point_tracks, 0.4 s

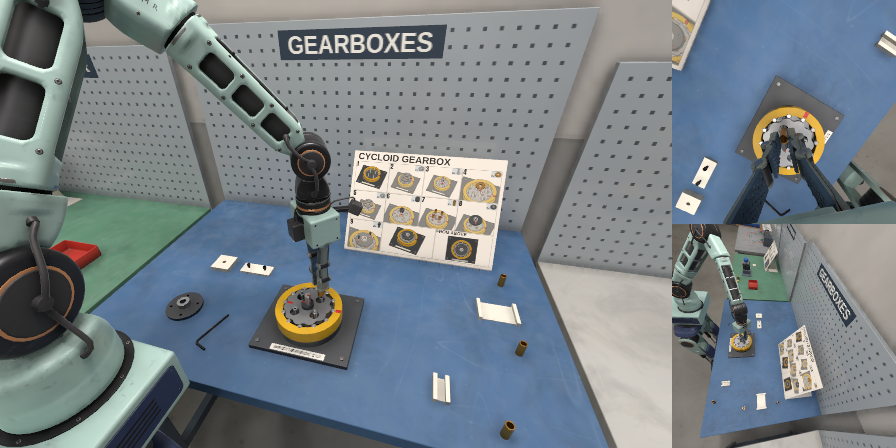R -35 120 669, 4 84 55, 50 46 -74, 14. Base. Camera 584, -3 -84 -54
0: (315.1, 233.1, 0.603)
1: (315.6, 273.8, 0.681)
2: (322.7, 282.9, 0.656)
base: (0.000, 0.000, 0.000)

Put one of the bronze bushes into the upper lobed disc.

0: (315.4, 236.2, 0.607)
1: (316.5, 277.2, 0.683)
2: (322.2, 284.6, 0.663)
